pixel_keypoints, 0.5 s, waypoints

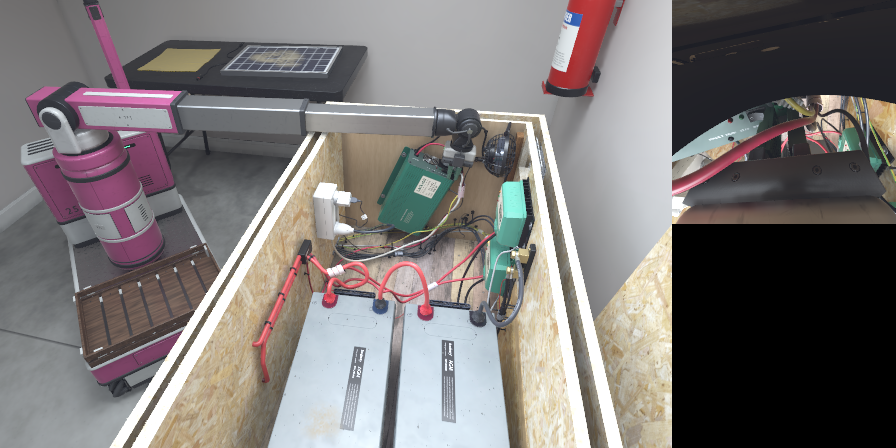R 383 -166 1400, -6 73 68, 97 21 -13, 12. Camera 1138, -5 -76 -64

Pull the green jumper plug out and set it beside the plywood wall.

R626377503613423502619426503
